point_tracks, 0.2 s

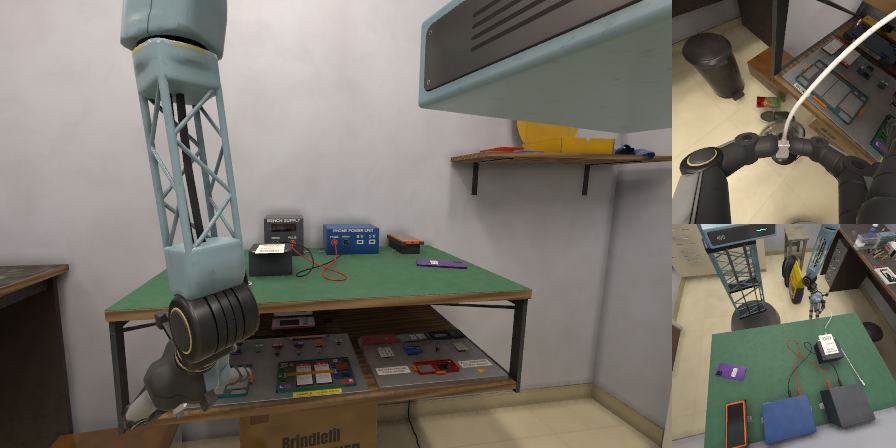R -282 309 529, -47 69 55, 63 -17 76, 9, tips 0 -18 156, 30 126 155, 0 14 159, -30 126 156. Camera 1076, 1 -99 -12
0: (187.8, 370.2, 0.464)
1: (165.0, 404.7, 0.518)
2: (182.0, 394.7, 0.540)
3: (0.000, -0.018, 0.156)
4: (0.030, 0.126, 0.155)
5: (0.000, 0.014, 0.159)
6: (-0.030, 0.126, 0.156)

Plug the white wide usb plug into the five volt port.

0: (191.4, 335.1, 0.462)
1: (170.6, 383.1, 0.506)
2: (182.2, 376.3, 0.523)
3: (0.000, -0.001, 0.146)
4: (0.030, 0.126, 0.156)
5: (0.000, -0.015, 0.139)
6: (-0.030, 0.127, 0.156)
